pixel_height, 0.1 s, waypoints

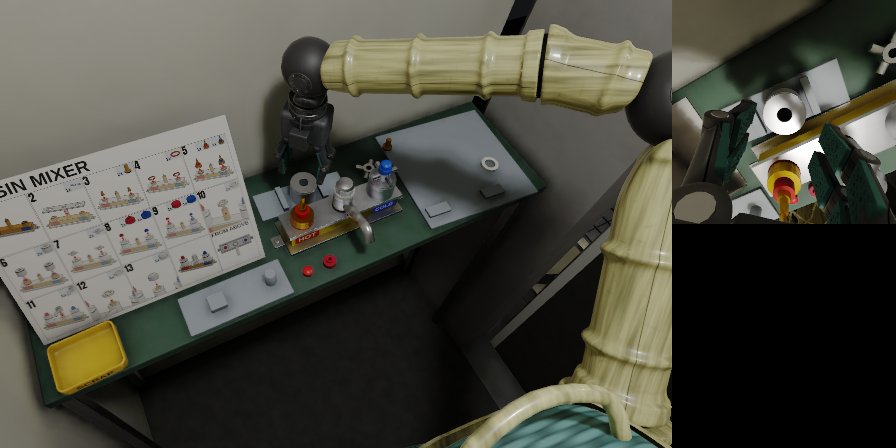R 0 717 594, -1 100 0, 96 1 -28, 63. Base. Camera 832, 7 84 54, 100 -8 0

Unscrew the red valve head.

R303161132500531500500 B500500500
